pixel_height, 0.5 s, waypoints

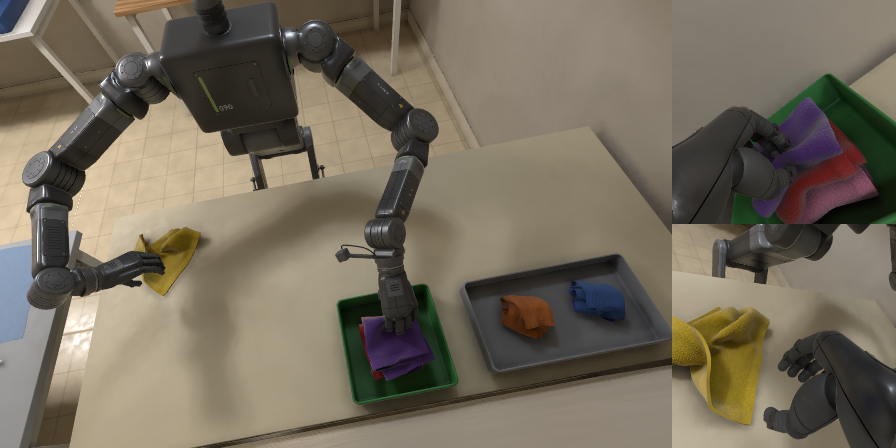R -602 803 328, 4 100 6, 65 -8 76, 46, tips 15 16 124, 21 77 125, 4 78 125, -13 78 122, -28 80 109. L 50 816 189, 4 96 -28, -14 28 95, 7, tips 15 -38 123, 23 -59 126, 4 -61 126, -13 -56 123, -28 -55 109. Base. Camera 910, -9 87 49, 99 10 0

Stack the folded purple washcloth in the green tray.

R145273107500500500501t500501500i500499500m500500500r500500500l500500500 L390319088504501500493t504472487i497518493m500511496r500503499l500500500 B500500500
